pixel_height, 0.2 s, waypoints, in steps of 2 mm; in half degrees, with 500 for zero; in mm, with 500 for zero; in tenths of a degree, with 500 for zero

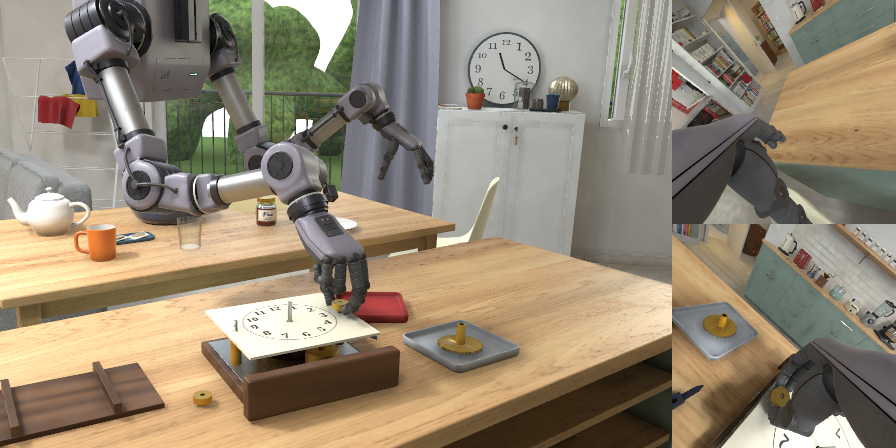R 16 356 980, 0 100 0, 70 0 -71, 28, tips 15 25 124, 22 68 125, 5 68 126, -11 40 65, -27 38 59. L 179 276 1679, 0 100 0, -95 0 30, 96, tips 15 12 123, 26 -105 124, 5 -106 125, -16 -106 122, -40 -102 103. Base. Camera 1301, 1 23 97, 100 -2 0

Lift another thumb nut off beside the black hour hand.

R339301472500500500499t500500500i500500500m500501500r500500500l500500500 L403176513 B500500500
